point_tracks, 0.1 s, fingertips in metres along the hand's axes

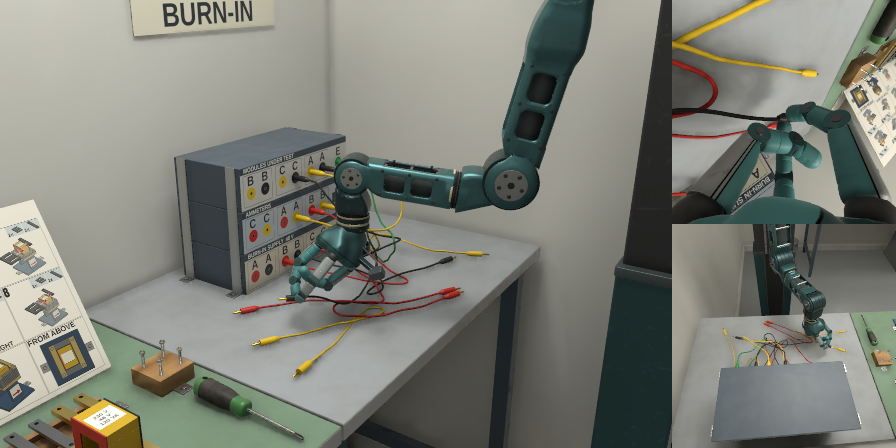R -61 130 1219, -62 78 4, -70 -54 -46, 19, tips 0 30 106, 10 6 149, -11 6 150. Base. Camera 1441, -1 -94 -34
0: (342.4, 243.3, 1.215)
1: (309.0, 300.2, 1.228)
2: (293.2, 289.6, 1.210)
3 thumb: (0.000, 0.030, 0.106)
4 index: (0.010, 0.006, 0.149)
5 middle: (-0.011, 0.006, 0.150)
base: (0.000, 0.000, 0.000)

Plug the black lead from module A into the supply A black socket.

0: (342.3, 239.8, 1.229)
1: (308.4, 293.4, 1.255)
2: (292.4, 281.9, 1.242)
4 index: (-0.011, -0.006, 0.134)
5 middle: (0.010, -0.006, 0.134)
